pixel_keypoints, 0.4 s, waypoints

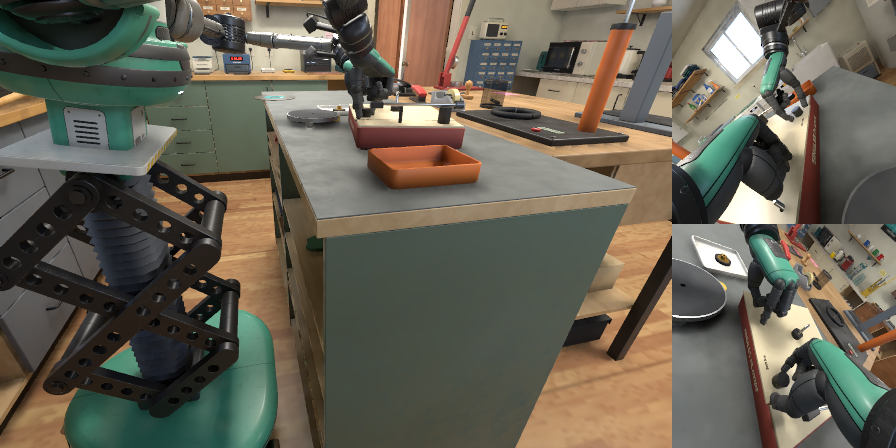R 69 -259 765, -1 88 48, 63 -37 68, 21, tips 15 22 125, 15 72 125, 6 43 75, -10 40 66, -21 39 59. L 66 -315 879, 15 99 8, -35 -3 94, 0, tips 21 -44 80, 17 -49 125, 6 -44 74, -10 -40 66, -22 -38 60. Base. Camera 1057, 1 -88 -47

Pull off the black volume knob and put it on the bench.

R534244503525334500536329506t500500500i500500500m500500500r499500500l499500500 L519259504522330506526327506t500500500i500501500m500500501r500500500l500500500 B500500500
